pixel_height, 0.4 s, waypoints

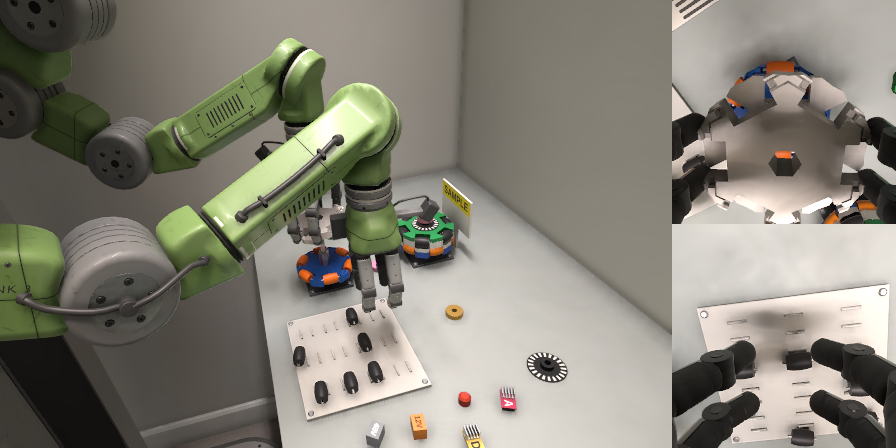R 16 413 494, 0 100 0, 14 0 -99, 33, tips 18 -25 147, 18 25 147, -18 24 146, -18 -24 146. L -72 383 665, 1 100 0, 29 -1 96, 95, tips 18 57 148, 18 -55 147, -18 -55 147, -18 56 146. Base. Camera 513, -5 51 86, 99 10 0

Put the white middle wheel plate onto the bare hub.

R375289099500500500501t500500500i500500500m500500500r500500500 L317221127499500501485t500487500i500526500m500526500r500470499 B500500500
